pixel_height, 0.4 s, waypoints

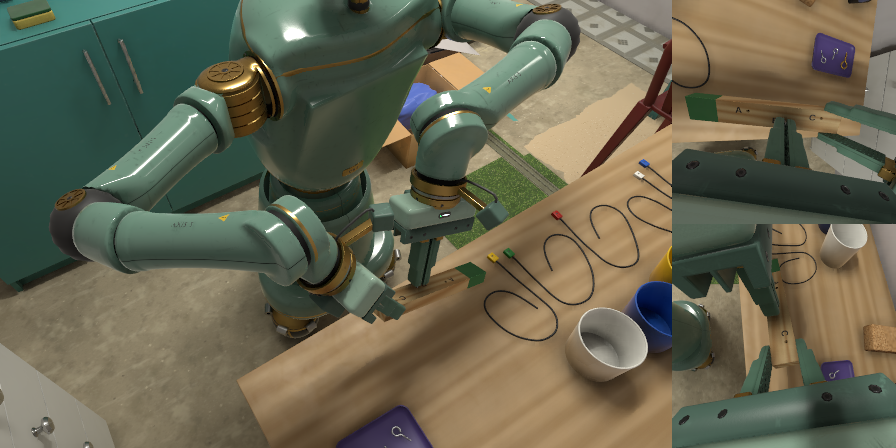R 65 578 307, 56 82 10, 57 -30 -77, 31. L 116 581 350, -8 91 -41, -88 -26 -39, 2. Camera 699, 0 80 60, 100 0 0

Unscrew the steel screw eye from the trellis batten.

R384300122501500500490 L418274118501486506520
